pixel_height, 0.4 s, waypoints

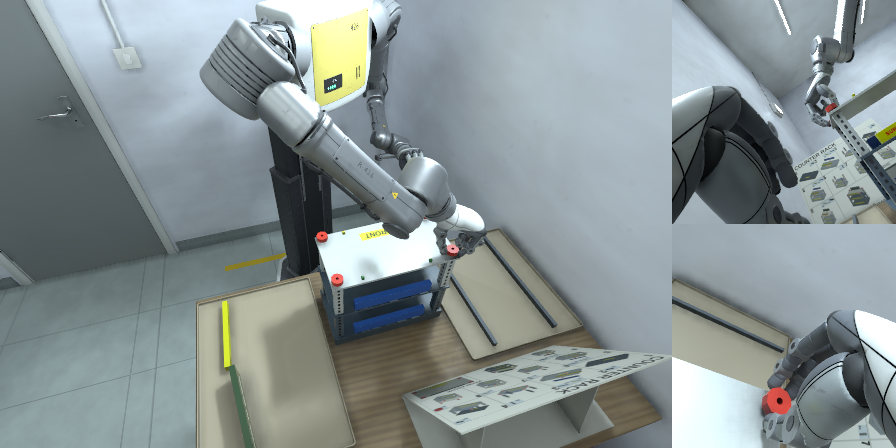R 249 594 511, 0 100 0, 100 0 5, 21, tips 15 30 134, 27 67 136, 7 67 135, -11 47 60. L 241 709 902, 17 42 -89, -8 91 41, 19, tips 12 -8 134, 22 -42 120, 5 -43 116, -11 -41 115. Base. Camera 871, -2 71 71, 100 2 0

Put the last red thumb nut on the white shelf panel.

R453248278500421501513t499493500i500510500m500510500r500498504 L414180163500500500500t500500500i500500500m500500500r500500500 B500500500
